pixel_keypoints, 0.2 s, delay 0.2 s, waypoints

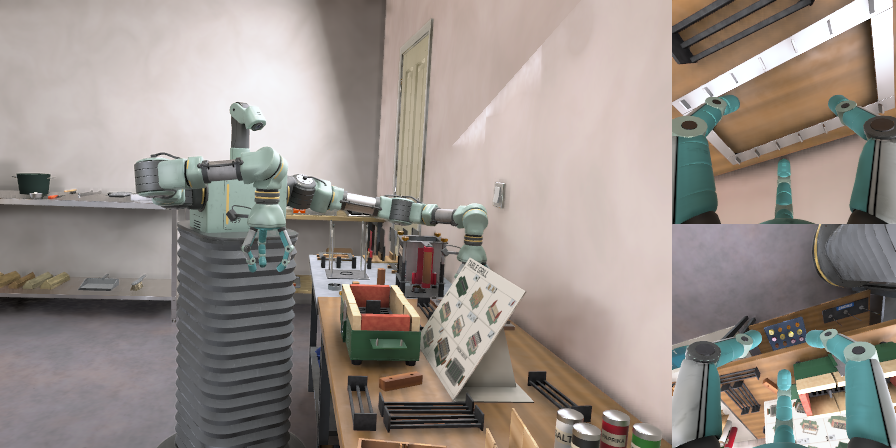R -171 98 1405, -4 99 12, 69 -6 73, 58, tips 0 -37 147, 32 18 147, -32 19 147. L 443 215 1921, -4 99 13, -20 -13 97, 110, tips 0 63 147, 55 -32 147, -55 -31 147. Base. Camera 517, 4 -99 -12

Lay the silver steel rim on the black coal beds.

R430486501417561502440556498t500501499i500500500m500500500 L632542500634589501626602499t500501500i500500500m500500500 B500500500
